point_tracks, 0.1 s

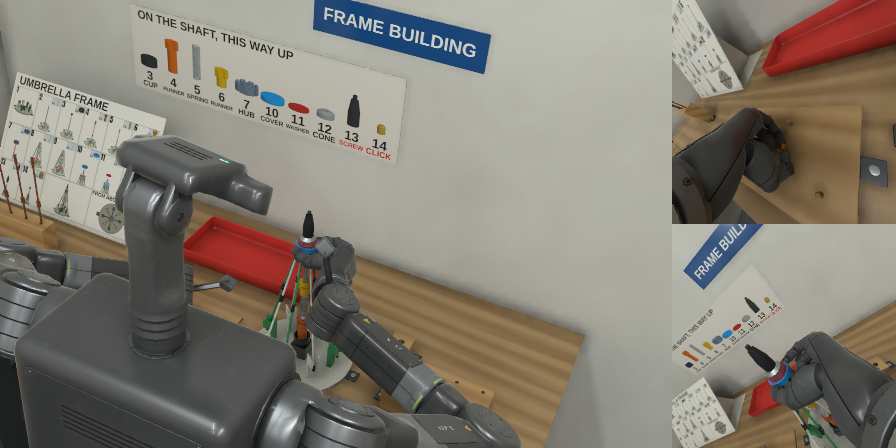R -48 41 1570, -62 -27 73, 77 -33 54, 22, tips 15 21 124, 15 72 125, 6 46 63, -10 42 56, -22 42 51. L -316 204 1785, -6 80 59, 25 59 -77, 1, tips 18 -35 106, 18 -58 108, 6 -43 66, -10 -40 59, -21 -39 54. Base. Camera 1247, 6 -80 -59
0: (351.1, 265.8, 1.482)
1: (299.1, 249.8, 1.559)
2: (317.7, 241.6, 1.582)
3: (0.015, 0.021, 0.124)
4: (0.015, 0.072, 0.125)
5: (0.006, 0.046, 0.063)
6: (-0.010, 0.042, 0.056)
7: (-0.022, 0.042, 0.051)
10: (177.5, 278.1, 1.714)
11: (180.8, 326.6, 1.777)
12: (179.7, 319.7, 1.793)
13: (0.018, -0.035, 0.106)
14: (0.018, -0.058, 0.108)
15: (0.006, -0.043, 0.066)
16: (-0.010, -0.040, 0.059)
17: (-0.021, -0.039, 0.054)
base: (0.000, 0.000, 0.000)

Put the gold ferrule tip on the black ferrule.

0: (351.2, 265.9, 1.482)
1: (302.5, 248.4, 1.563)
2: (314.4, 243.1, 1.578)
3: (0.016, 0.033, 0.122)
4: (0.016, 0.060, 0.123)
5: (0.006, 0.046, 0.062)
6: (-0.010, 0.041, 0.057)
10: (177.4, 273.0, 1.707)
11: (180.7, 321.7, 1.770)
12: (179.6, 315.1, 1.786)
13: (0.019, -0.041, 0.104)
14: (0.019, -0.052, 0.105)
15: (0.006, -0.044, 0.064)
16: (-0.010, -0.040, 0.058)
17: (-0.021, -0.039, 0.053)
